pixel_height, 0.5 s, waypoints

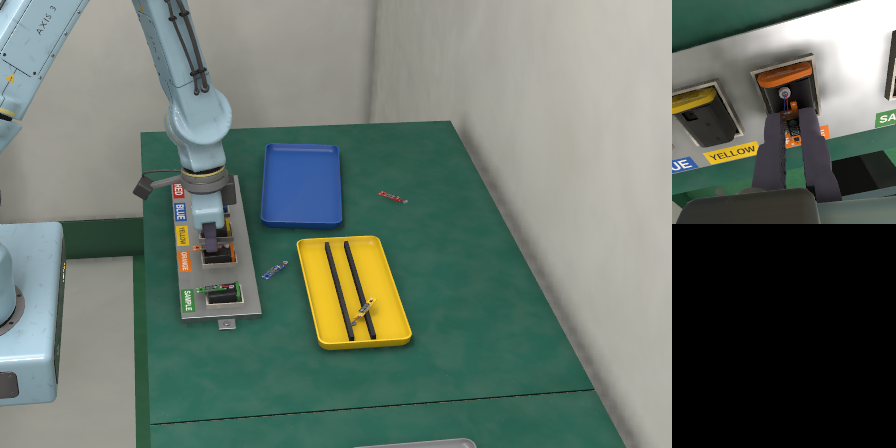R -149 917 1398, 8 99 -7, 14 -9 -99, 11. Camera 960, 2 53 84, 100 -4 0

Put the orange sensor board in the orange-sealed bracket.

R209239039500500500515
